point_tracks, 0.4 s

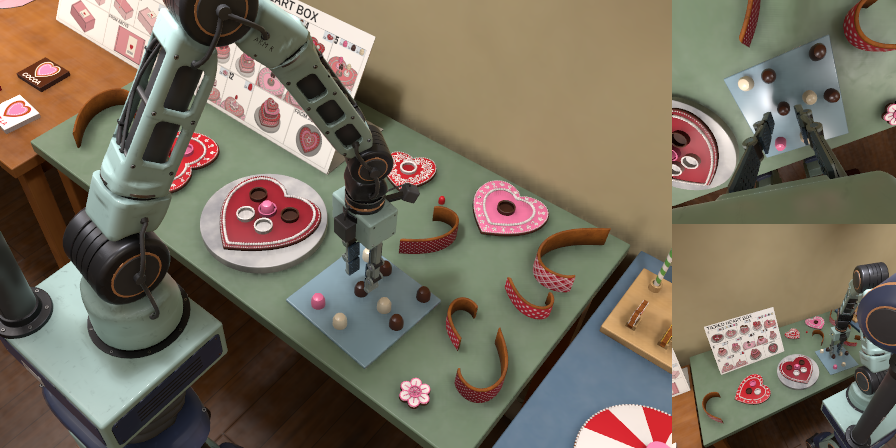R 46 84 1279, 0 67 74, 63 58 -52, 38. Base. Camera 1074, -1 -67 -74
0: (362.8, 225.6, 1.190)
1: (350.4, 261.0, 1.294)
2: (371.8, 281.4, 1.264)
base: (0.000, 0.000, 0.000)

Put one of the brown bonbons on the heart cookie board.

0: (362.3, 227.0, 1.193)
1: (350.2, 262.4, 1.297)
2: (371.5, 282.7, 1.267)
